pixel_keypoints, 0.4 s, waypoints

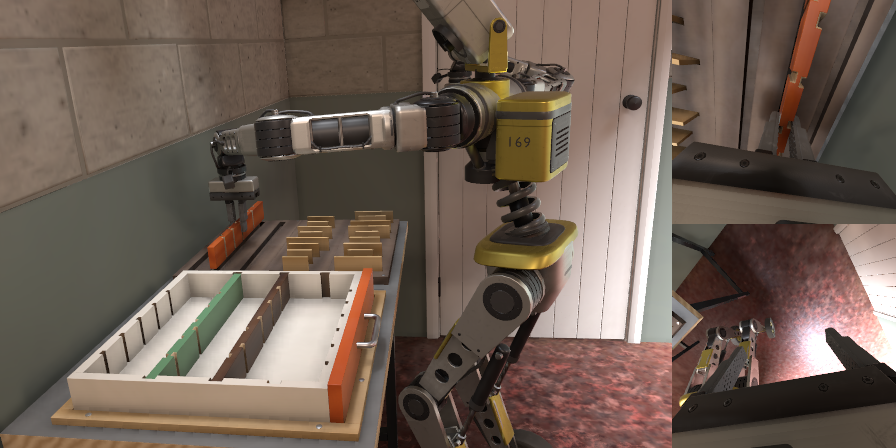R 368 -299 1705, 6 95 30, 58 -28 77, 110. L -239 7 1406, 7 95 30, -98 1 17, 15. Base. Camera 455, -6 -95 -30

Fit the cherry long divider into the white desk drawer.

R622288500 L394395487396468486403467488 B500500500
